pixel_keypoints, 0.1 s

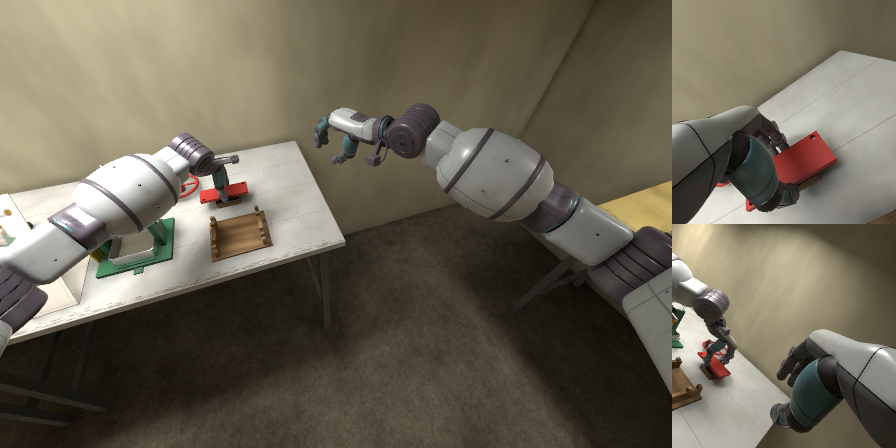R -17 -201 716, -40 30 87, -61 -79 -1, 38, tips 21 29 153, 33 88 155, 9 87 154. L -388 -116 916, -1 66 75, 34 70 -62, 51, tips 22 -23 153, 33 -94 155, 9 -94 154. Base. Head 0 48. Camera 659, 0 -67 -74

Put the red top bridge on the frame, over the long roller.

R512346498500403498485373498t500500500 L364388449377443459377428450t504460488i498523495m499520494 B500500500
